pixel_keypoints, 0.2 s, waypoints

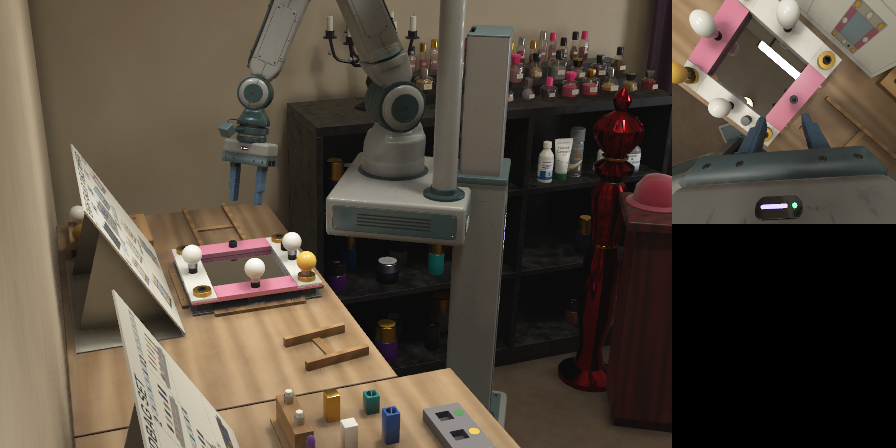R -194 -58 1816, -11 98 16, -89 -17 42, 50. Base. Camera 760, 0 -93 -37

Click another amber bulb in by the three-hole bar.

R387373518397457518369451514 B500500500
